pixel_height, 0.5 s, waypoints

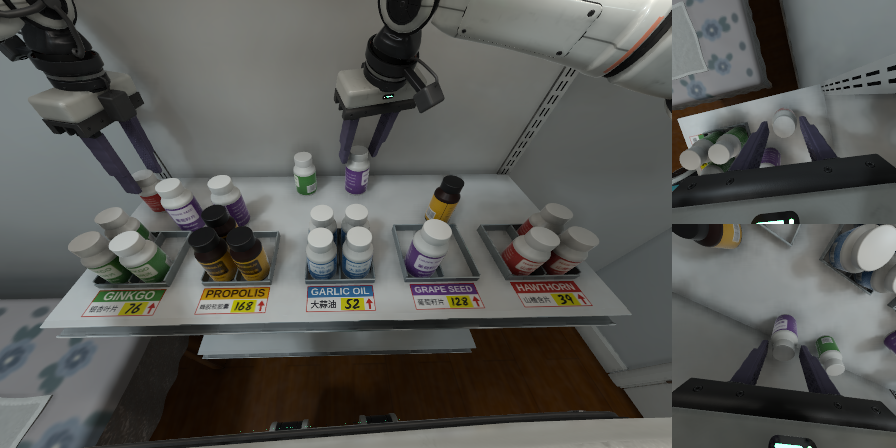R 48 251 429, -13 93 34, -93 0 -37, 58. L -387 270 371, -12 99 1, 7 0 100, 57. Base. Head -3 48. Camera 350, 0 74 67, 100 0 0

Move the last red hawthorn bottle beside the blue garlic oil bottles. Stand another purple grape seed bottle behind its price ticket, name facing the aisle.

R358151101499500500471 L141175081499500500469 B499500500 E500500
